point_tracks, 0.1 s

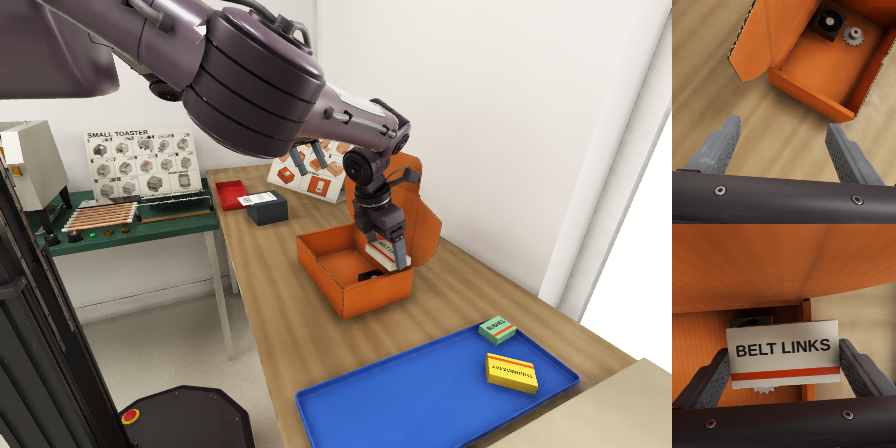R 106 58 683, 25 81 53, 47 38 -80, 91. L -61 -155 887, 42 90 7, -60 34 -72, 75. Base. Camera 465, 1 -90 -43
0: (374.5, 202.5, 0.619)
1: (370.4, 239.3, 0.727)
2: (401.6, 262.8, 0.639)
10: (294.0, 126.1, 0.878)
11: (301.0, 170.3, 0.852)
12: (323.6, 163.0, 0.921)
base: (0.000, 0.000, 0.000)

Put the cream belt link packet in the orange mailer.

0: (360.0, 191.9, 0.672)
1: (359.4, 228.5, 0.776)
2: (384.1, 247.1, 0.695)
10: (294.1, 126.2, 0.879)
11: (301.1, 170.3, 0.853)
12: (323.7, 163.0, 0.922)
